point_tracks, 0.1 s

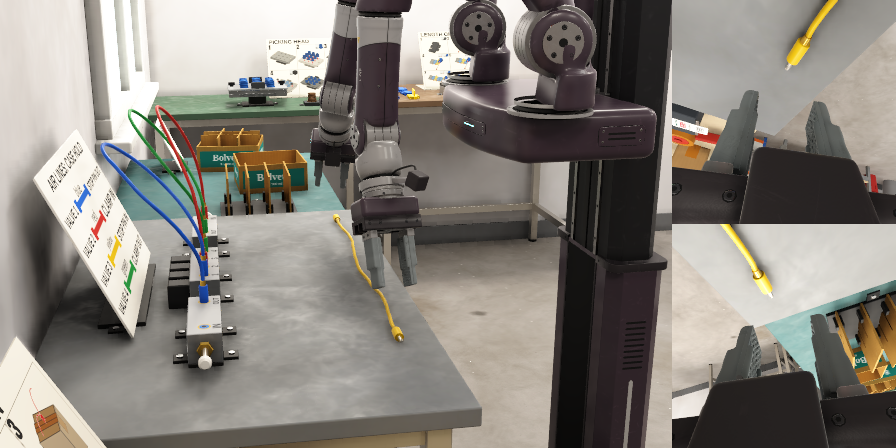R -12 -98 1873, -7 69 72, -100 -8 -2, 44. L 87 83 1288, 12 98 -16, 92 -5 38, 42. Base. Camera 532, -1 -96 -28
0: (333.4, 136.2, 1.787)
1: (344.1, 179.5, 1.873)
2: (315.1, 177.2, 1.872)
10: (382.8, 200.1, 1.308)
11: (411.2, 276.5, 1.300)
12: (374.2, 279.4, 1.277)
base: (0.000, 0.000, 0.000)

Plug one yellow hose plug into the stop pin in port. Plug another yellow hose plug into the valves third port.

0: (338.7, 150.7, 1.810)
1: (349.2, 188.5, 1.905)
2: (320.7, 188.4, 1.900)
10: (385.2, 213.2, 1.325)
11: (415.4, 287.7, 1.301)
12: (376.5, 290.7, 1.286)
